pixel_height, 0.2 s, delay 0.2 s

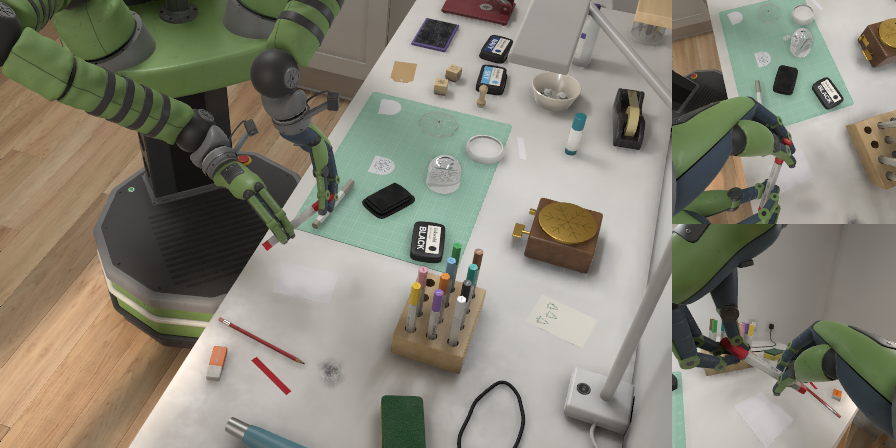R -71 996 980, 59 71 -38, 20 -58 -79, 6, tips 13 32 148, 22 53 144, 6 53 144. L -5 954 1005, 13 79 -60, -30 -54 -78, 3, tips 16 -36 147, 24 -52 144, 7 -56 144. Camera 1097, 1 70 71, 100 -2 0

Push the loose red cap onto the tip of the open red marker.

R286229104500499500494t505529495i497481490m499485491 L316209137500500500497t502474495i495520490m499515492
